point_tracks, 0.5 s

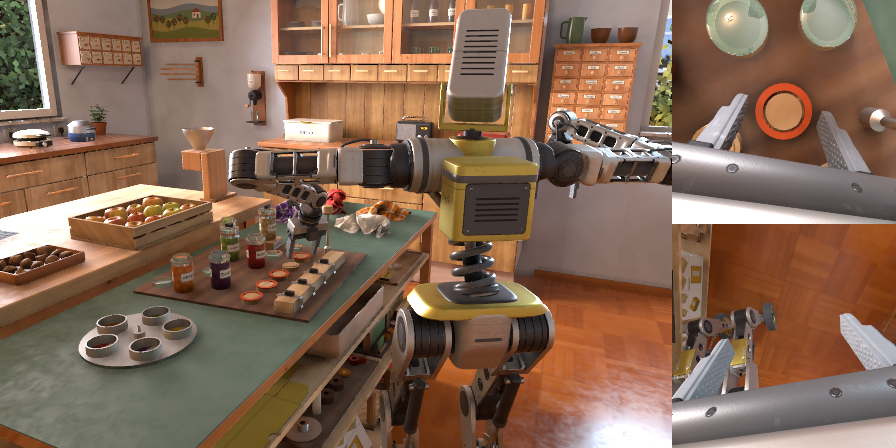R 636 -87 1500, -1 96 28, 99 -2 11, 110. L -105 86 1572, -21 80 57, 86 -13 50, 72. Base. Camera 555, 1 -96 -28
0: (557.7, 152.1, 1.467)
1: (531.4, 193.5, 1.493)
2: (573.5, 192.7, 1.507)
10: (307.7, 219.5, 1.504)
11: (314.0, 248.6, 1.595)
12: (287.2, 253.3, 1.549)
base: (0.000, 0.000, 0.000)

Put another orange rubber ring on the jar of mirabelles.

0: (557.8, 152.1, 1.466)
1: (531.4, 193.5, 1.492)
2: (573.5, 192.7, 1.507)
10: (307.7, 220.8, 1.505)
11: (311.5, 250.2, 1.592)
12: (289.9, 254.1, 1.555)
